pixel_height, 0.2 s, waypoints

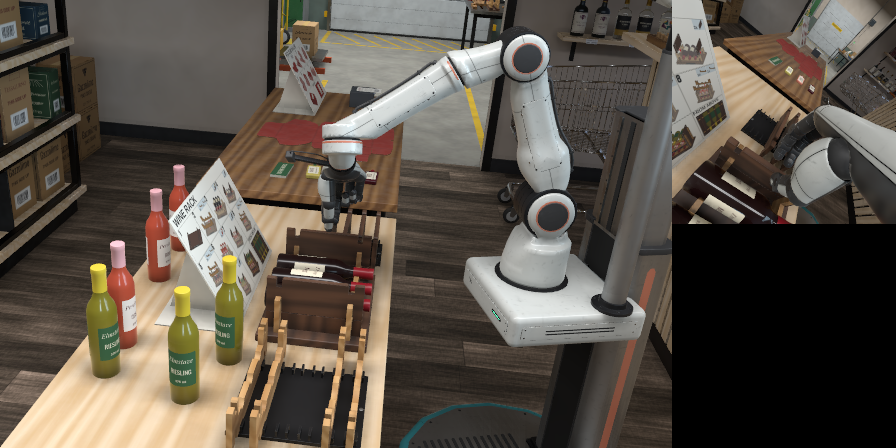R 30 715 1612, -1 100 2, 7 -2 100, 20, tips 22 47 176, 33 88 177, 9 87 177, -14 57 93, -30 55 83. Base. Camera 897, 3 41 91, 100 -6 0

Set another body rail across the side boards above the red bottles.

R328223193500484500496t500506499i499498500m500497499r500500499l501501500 B500500500
